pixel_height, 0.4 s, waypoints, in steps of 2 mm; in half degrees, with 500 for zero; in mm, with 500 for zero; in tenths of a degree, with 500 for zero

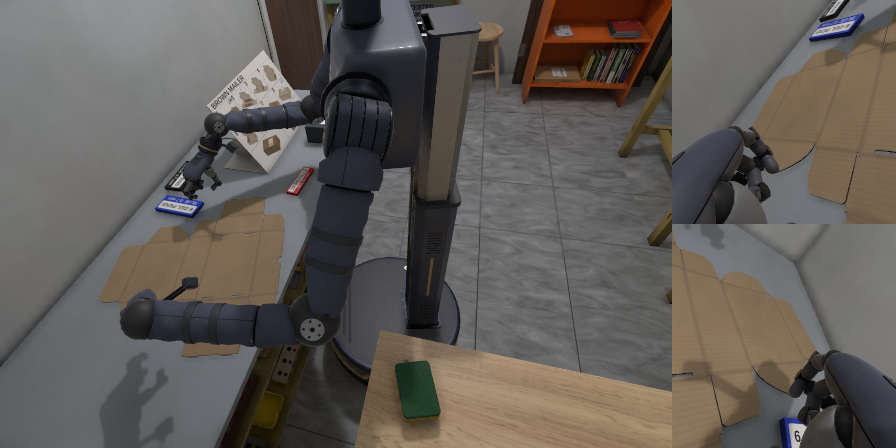R -503 733 845, -9 99 -10, -70 -14 -71, 30, tips 16 16 107, 16 78 108, 6 44 74, -10 40 66, -21 40 59. L -499 733 419, -10 99 10, 71 14 -69, 31, tips 16 -15 107, 16 -78 107, 6 -43 74, -10 -40 66, -22 -39 60. Base. Camera 1583, -9 73 68, 99 12 0

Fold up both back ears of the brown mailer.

R200216392500483500501t500500500i500500500m500500500r500499500l500500501 L166318392500517500499t500500500i500499501m500500500r500500501l500500500 B500500500
